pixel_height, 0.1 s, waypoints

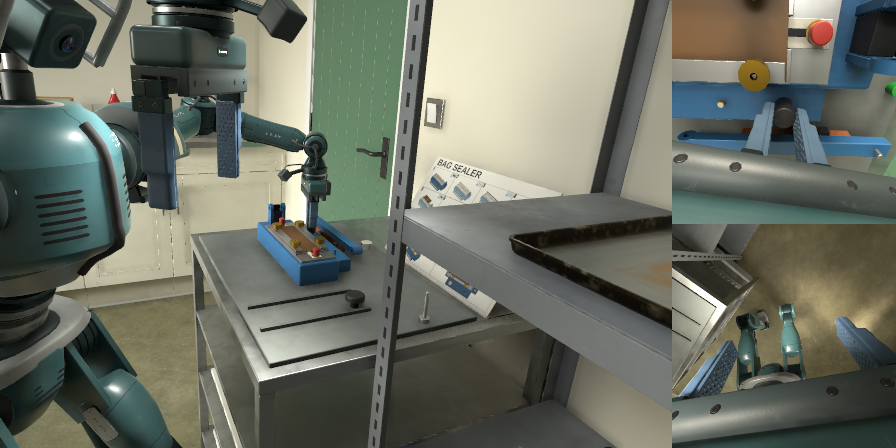R -116 98 408, 0 100 0, -21 0 -98, 110. L -45 395 1206, -1 100 0, -25 0 97, 23. Base. Camera 481, 2 31 95, 100 -5 0

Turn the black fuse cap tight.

R199175384 L311220086500488500510 B500500500
